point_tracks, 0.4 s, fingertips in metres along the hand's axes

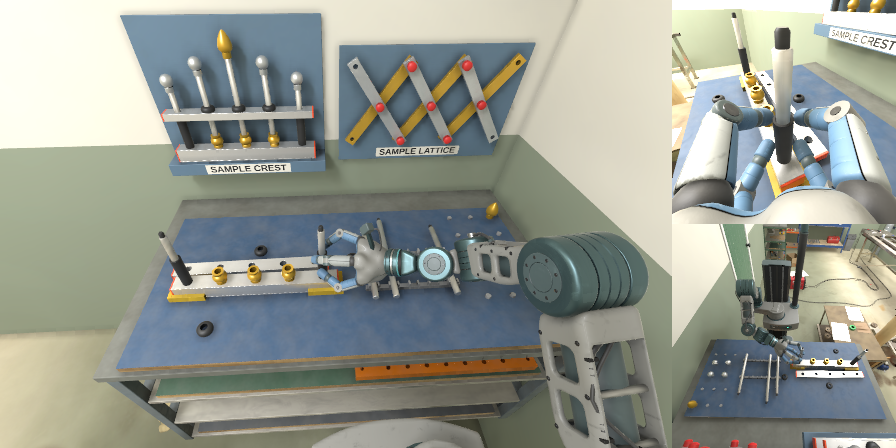R -28 86 731, -89 2 45, 45 10 89, 43, tips 0 -31 156, 30 0 157, 0 31 157, -31 0 157. Base. Head -4 43. Camera 686, 0 -73 -68
0: (370.3, 260.5, 0.677)
1: (316.8, 258.6, 0.703)
2: (329.4, 258.4, 0.758)
3 thumb: (0.000, -0.031, 0.156)
4 index: (0.030, 0.000, 0.157)
5 middle: (0.000, 0.031, 0.157)
6 ring: (-0.031, 0.000, 0.157)
base: (0.000, 0.000, 0.000)
head: (-0.064, 0.749)

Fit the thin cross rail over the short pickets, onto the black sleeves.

0: (378.5, 261.8, 0.670)
1: (318.0, 260.1, 0.670)
2: (341.1, 259.4, 0.777)
3 thumb: (0.000, -0.059, 0.157)
4 index: (0.059, 0.000, 0.157)
5 middle: (0.000, 0.059, 0.157)
6 ring: (-0.060, 0.000, 0.158)
